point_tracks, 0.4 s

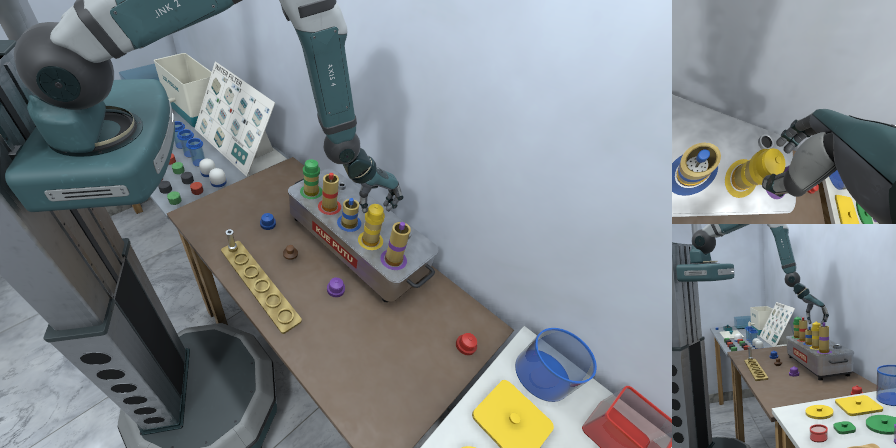R 105 -46 947, -6 70 72, 96 -16 23, 46, tips 14 15 125, 24 76 126, 6 76 126. Camera 900, 6 -69 -72
0: (383.2, 167.4, 0.861)
1: (364.0, 207.0, 0.939)
2: (388.0, 203.2, 0.954)
3: (0.014, 0.015, 0.125)
4: (0.024, 0.076, 0.126)
5: (0.006, 0.076, 0.126)

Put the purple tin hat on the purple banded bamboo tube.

0: (369.1, 166.5, 0.813)
1: (348.2, 207.9, 0.892)
2: (377.5, 204.6, 0.906)
3: (0.015, 0.012, 0.125)
4: (0.024, 0.082, 0.125)
5: (0.006, 0.081, 0.125)
